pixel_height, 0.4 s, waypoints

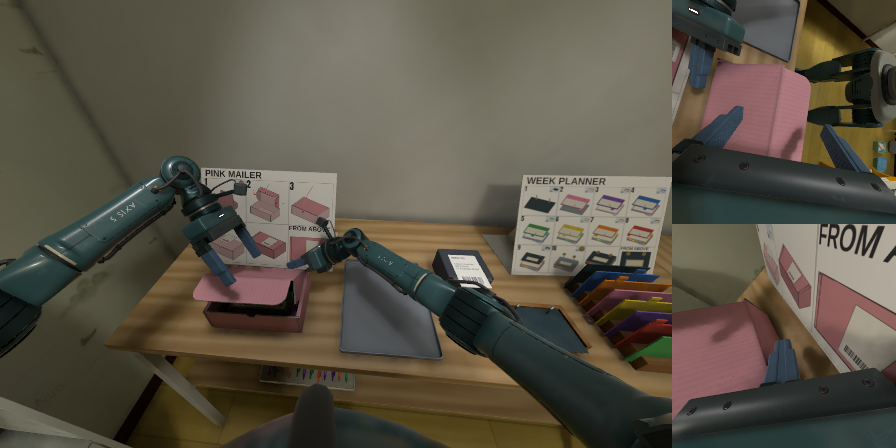R -127 509 464, -86 50 10, 34 42 84, 0. L -195 368 338, 49 80 -34, -10 -34 -94, 108. Base. Head -4 38. Camera 570, 0 61 79, 100 0 0

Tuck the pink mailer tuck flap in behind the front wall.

R290265063500498500501 L246270175512497499500 B500500500
